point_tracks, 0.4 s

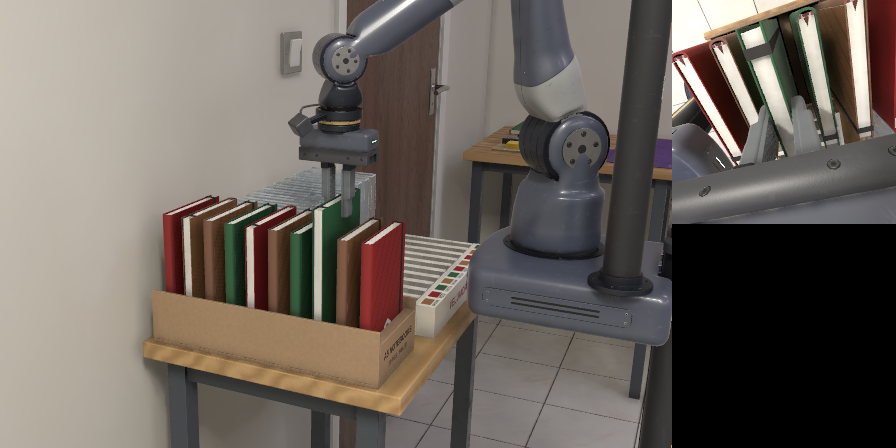R 3 -25 1260, -1 96 28, -91 -12 39, 17. Base. Camera 564, 2 -96 -28
0: (337.9, 128.4, 1.227)
1: (348.2, 208.0, 1.253)
2: (326.1, 205.3, 1.267)
base: (0.000, 0.000, 0.000)

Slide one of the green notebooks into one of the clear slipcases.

0: (340.3, 49.2, 1.200)
1: (349.2, 132.2, 1.226)
2: (329.2, 130.4, 1.239)
